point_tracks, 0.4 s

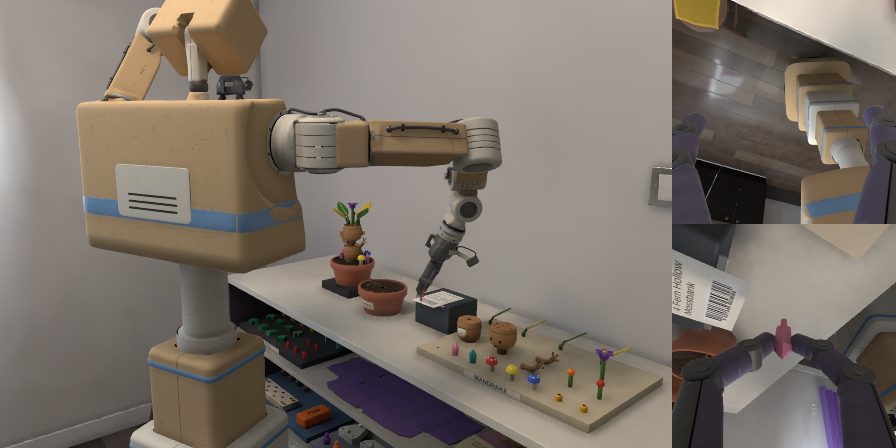R 211 157 1371, -36 86 37, -47 18 -87, 9, tips 0 -14 145, 0 11 146. L -292 -265 1583, 0 98 20, 87 10 -49, 126, tips 0 75 146, 0 -74 147. Base. Camera 565, -1 -98 -20
0: (442.7, 246.0, 1.327)
1: (423.6, 285.9, 1.384)
2: (419.7, 289.2, 1.359)
3: (0.000, -0.014, 0.145)
4: (0.000, 0.011, 0.146)
10: (229.6, 85.0, 1.559)
11: (251.9, 129.3, 1.548)
12: (211.6, 128.5, 1.619)
13: (0.000, 0.075, 0.146)
14: (0.000, -0.074, 0.147)
base: (0.000, 0.000, 0.000)

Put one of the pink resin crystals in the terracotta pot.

0: (419.4, 227.4, 1.426)
1: (403.4, 265.3, 1.483)
2: (399.8, 267.1, 1.467)
3: (0.000, -0.002, 0.141)
4: (0.000, -0.006, 0.138)
10: (229.5, 84.9, 1.559)
11: (251.9, 129.2, 1.547)
12: (211.5, 128.4, 1.619)
